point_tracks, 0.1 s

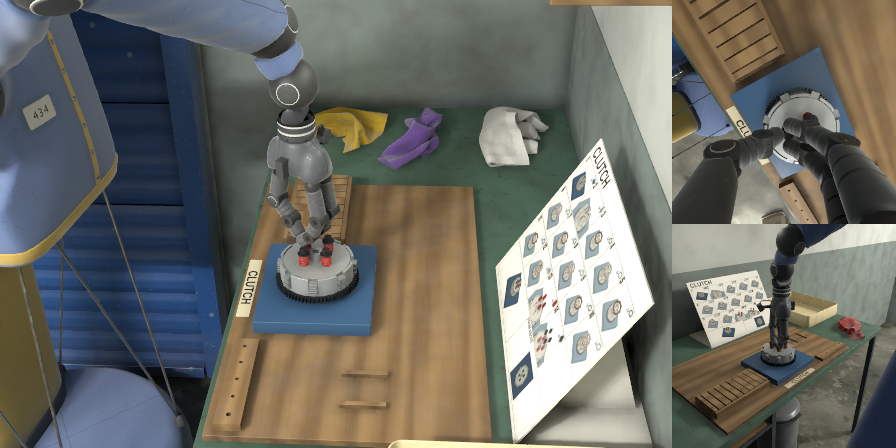R -54 9 1571, 4 83 55, 81 30 -50, 0, tips 0 -11 176, 15 8 178, -15 9 178. Base. Camera 1805, -3 -83 -56
0: (298.1, 165.6, 1.504)
1: (297.5, 226.6, 1.576)
2: (307.1, 230.2, 1.566)
3: (0.000, -0.011, 0.176)
4: (0.015, 0.008, 0.178)
5: (-0.015, 0.009, 0.178)
base: (0.000, 0.000, 0.000)

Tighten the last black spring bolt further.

0: (298.5, 165.1, 1.504)
1: (298.2, 225.6, 1.577)
2: (306.9, 230.2, 1.565)
3: (0.000, -0.004, 0.172)
4: (0.015, 0.004, 0.176)
5: (-0.015, 0.004, 0.176)
